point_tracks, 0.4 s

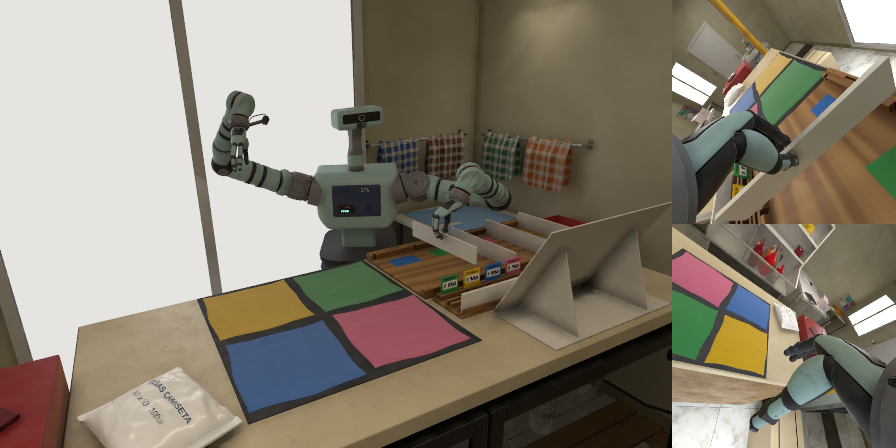R -290 -184 1399, 5 95 31, -8 31 -95, 81, tips 13 -10 103, 18 89 104, 3 90 105. L 335 34 1431, 3 95 30, 88 -17 45, 4, tips 13 -32 105, 18 -48 106, 3 -49 106. Base. Camera 589, -5 -95 -31
0: (236.9, 124.3, 1.362)
1: (245.8, 160.8, 1.447)
2: (236.8, 166.8, 1.352)
3: (0.013, -0.010, 0.103)
4: (0.018, 0.089, 0.104)
5: (0.003, 0.090, 0.105)
10: (442.1, 196.9, 1.395)
11: (443.5, 233.0, 1.437)
12: (437.7, 234.3, 1.426)
13: (0.013, -0.032, 0.105)
14: (0.018, -0.048, 0.106)
15: (0.003, -0.049, 0.106)
base: (0.000, 0.000, 0.000)

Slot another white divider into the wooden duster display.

0: (236.9, 124.2, 1.363)
1: (245.8, 160.8, 1.447)
2: (236.8, 166.8, 1.352)
10: (443.3, 204.7, 1.404)
11: (443.1, 240.7, 1.444)
12: (438.1, 241.6, 1.435)
13: (0.013, -0.041, 0.102)
14: (0.018, -0.042, 0.104)
15: (0.004, -0.045, 0.104)
